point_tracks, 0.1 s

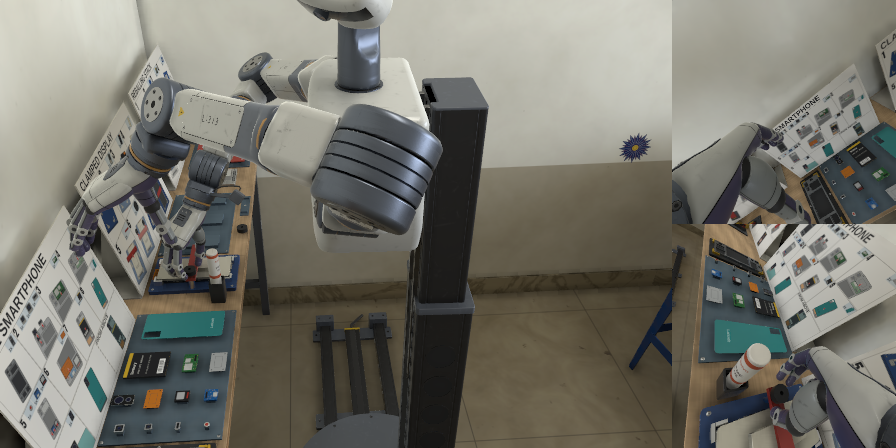R -323 96 1396, 2 84 55, -60 44 -66, 36, tips 12 21 124, 25 72 125, 4 73 125, -10 42 58, -22 40 52. L -294 20 895, 2 84 55, 100 -3 1, 96, tips 15 12 123, 21 -106 124, 4 -106 125, -13 -107 122, -28 -104 102. Base. Camera 902, -2 -84 -55
0: (180.8, 220.9, 1.331)
1: (198.4, 260.4, 1.415)
2: (179.3, 272.8, 1.378)
3: (0.012, 0.021, 0.124)
4: (0.025, 0.072, 0.125)
5: (0.004, 0.073, 0.125)
6: (-0.010, 0.042, 0.058)
7: (-0.022, 0.040, 0.052)
10: (109.1, 161.5, 0.829)
11: (168.2, 235.8, 0.895)
12: (86.1, 238.0, 0.894)
13: (0.015, 0.012, 0.123)
14: (0.021, -0.106, 0.124)
15: (0.004, -0.106, 0.125)
16: (-0.013, -0.107, 0.122)
17: (-0.028, -0.104, 0.102)
base: (0.000, 0.000, 0.000)

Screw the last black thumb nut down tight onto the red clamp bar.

0: (180.6, 210.6, 1.323)
1: (198.5, 250.6, 1.409)
2: (178.8, 263.5, 1.369)
3: (0.014, 0.020, 0.124)
4: (0.023, 0.073, 0.125)
5: (0.006, 0.074, 0.125)
6: (-0.010, 0.041, 0.064)
7: (-0.021, 0.039, 0.058)
10: (109.2, 161.5, 0.829)
11: (168.4, 235.8, 0.895)
12: (86.2, 237.9, 0.894)
